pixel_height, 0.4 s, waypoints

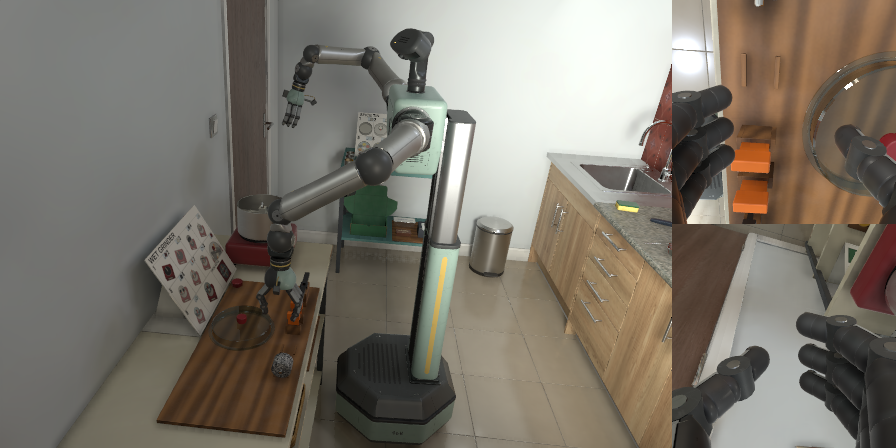R -186 549 2210, -27 96 -8, 24 -1 -97, 19, tips 0 -19 145, 23 17 147, 0 18 147, -23 17 146. L -124 874 1230, 0 100 -6, -100 1 10, 69, tips 0 45 145, 23 -42 147, 0 -42 147, -23 -42 146. Base. Camera 1016, 2 43 90, 100 -5 0

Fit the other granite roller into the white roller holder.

R287121467500500500501t500500500i500500500m500500500r500500500 L282344110496500501501t500500500i500500500m500500500r500500500 B500500500
